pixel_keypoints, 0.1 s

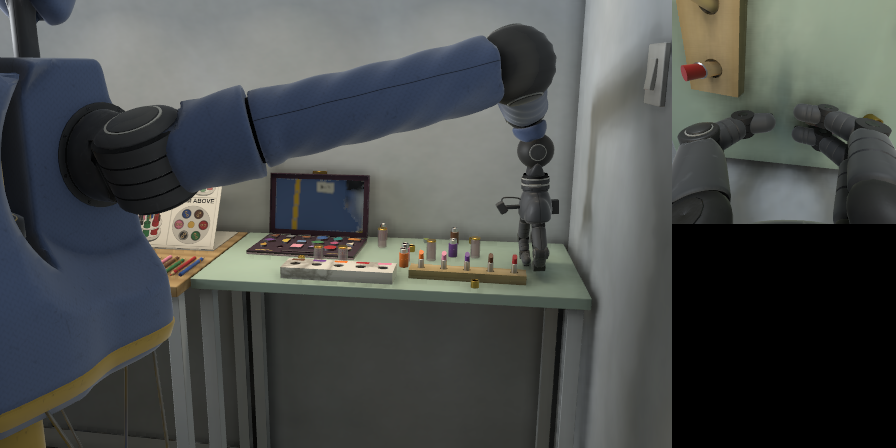R 448 96 1481, 6 97 23, 10 -24 97, 20, tips 0 -22 159, 15 20 160, -15 21 160. Base. Camera 459, -1 -97 -24

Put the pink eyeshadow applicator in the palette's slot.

R698475498698556500696549496t500500500i500500500m500500500 B500500500
